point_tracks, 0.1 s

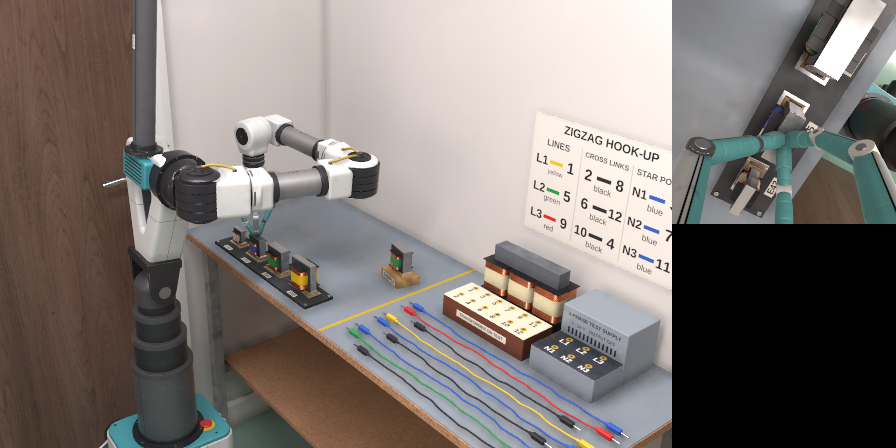R -222 24 2232, 0 91 42, -81 25 -53, 0, tips 0 -4 200, 4 4 200, -6 3 199. Base. Camera 1837, 0 -91 -42
0: (254.0, 191.9, 2.181)
1: (258.9, 230.7, 2.237)
2: (252.7, 232.4, 2.226)
3: (0.000, -0.004, 0.200)
4: (0.004, 0.004, 0.200)
5: (-0.006, 0.003, 0.199)
base: (0.000, 0.000, 0.000)

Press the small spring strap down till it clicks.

0: (254.2, 195.5, 2.186)
1: (259.1, 234.2, 2.241)
2: (252.9, 236.0, 2.230)
3: (0.000, 0.001, 0.198)
4: (-0.003, 0.000, 0.197)
5: (0.000, 0.000, 0.197)
